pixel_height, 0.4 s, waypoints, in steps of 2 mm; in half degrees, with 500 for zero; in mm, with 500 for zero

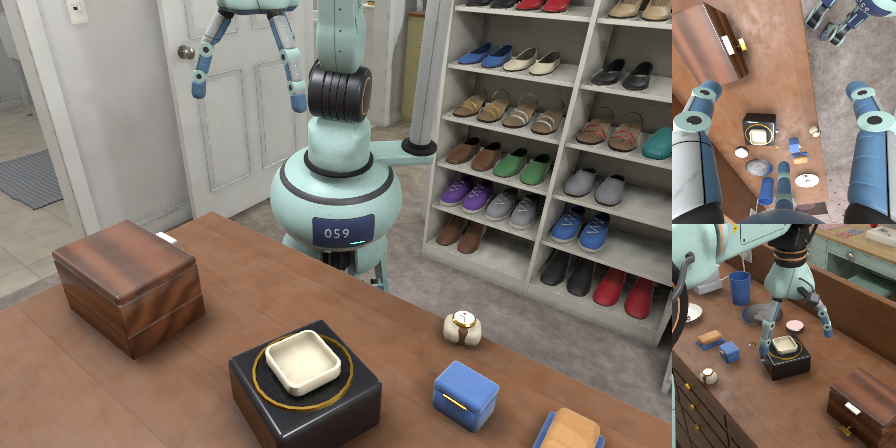R -92 164 630, 0 100 0, 99 0 12, 142, tips 0 -82 147, 71 41 147, -71 41 147. Camera 1401, 0 51 86, 100 0 0

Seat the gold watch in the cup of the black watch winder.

R275088617500507500471t500518505i477487506m523487506
